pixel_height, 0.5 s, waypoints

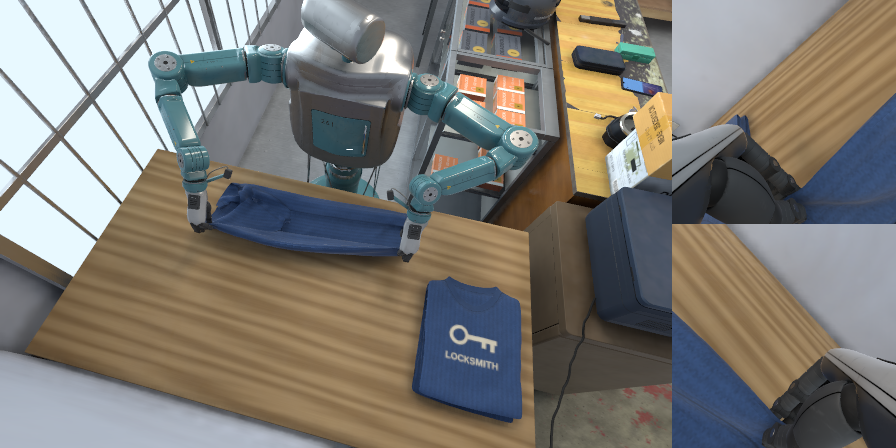R -355 956 522, 1 100 5, -14 5 -99, 1, tips 14 35 125, 22 51 126, 3 51 127. L 238 956 442, 0 100 5, 14 -5 99, 0, tips 15 -35 125, 22 -50 125, 6 -50 125. Base. Camera 1045, 4 87 49, 100 -4 0

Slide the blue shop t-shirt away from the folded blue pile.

R207163254494506501499t506542478i496473485m503483489 L422202254494506501500t505460478i495528484m499513492
